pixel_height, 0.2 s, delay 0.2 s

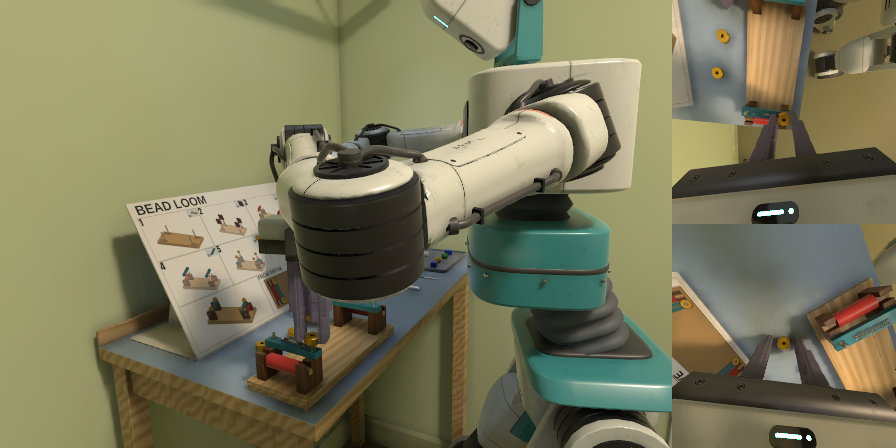R -59 336 842, 0 100 0, 32 0 -95, 43. L -43 264 583, 0 100 0, 96 1 -29, 24. Base. Camera 358, -1 18 98, 100 4 0

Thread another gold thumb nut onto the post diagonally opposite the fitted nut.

R312311021500500500460 L311331095500500500477 B500500500
